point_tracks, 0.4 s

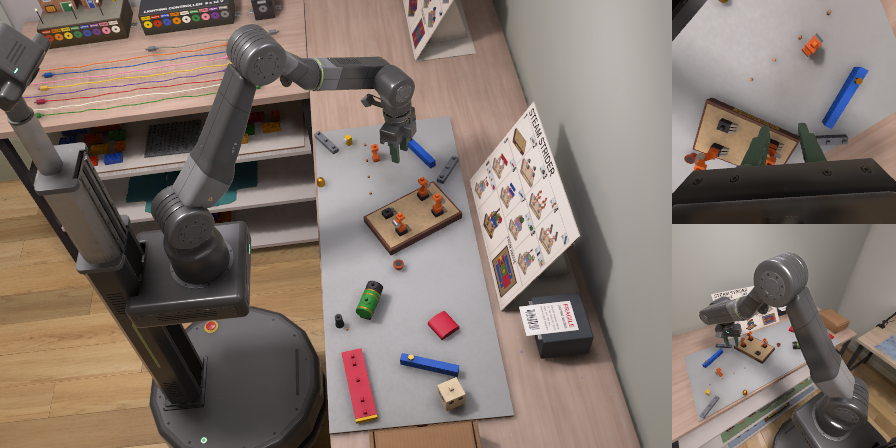R 166 -187 1950, 12 63 77, 49 -71 51, 37. Base. Camera 1548, -12 -62 -77
0: (396.3, 117.4, 1.858)
1: (393.8, 158.7, 1.936)
2: (403.7, 144.2, 1.965)
base: (0.000, 0.000, 0.000)

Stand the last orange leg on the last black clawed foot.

0: (374.7, 107.5, 1.939)
1: (368.3, 144.1, 2.027)
2: (387.6, 136.8, 2.036)
